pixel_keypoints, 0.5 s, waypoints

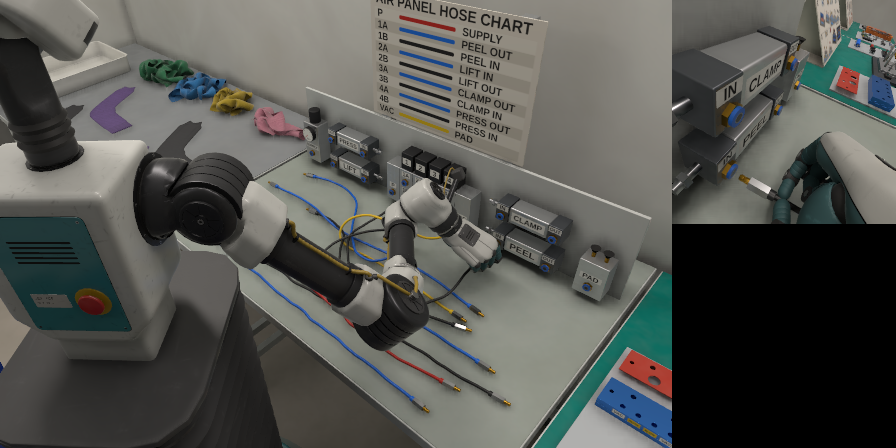R 325 82 1172, 30 54 79, 77 35 -53, 0, tips 18 35 107, 19 49 108, 6 45 63, -10 43 56, -22 42 51. Base. Camera 854, -7 -77 -63

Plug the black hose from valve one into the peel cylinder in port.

R643507505t501512493i503487490m500500500r500500500l501499501
